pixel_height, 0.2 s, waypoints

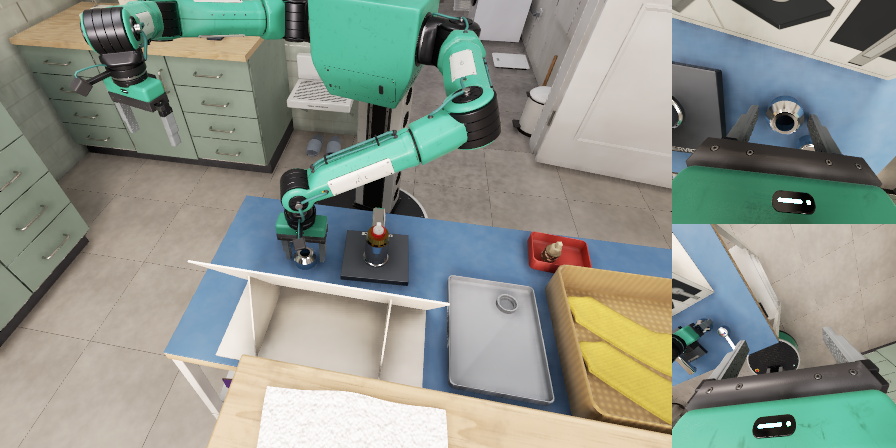R -399 458 712, 0 100 0, -90 0 44, 110. L -83 733 593, 1 100 -1, -99 1 13, 73. Camera 759, -1 72 69, 100 1 0

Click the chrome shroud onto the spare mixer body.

R153131301500500500500 L305256016500500500500
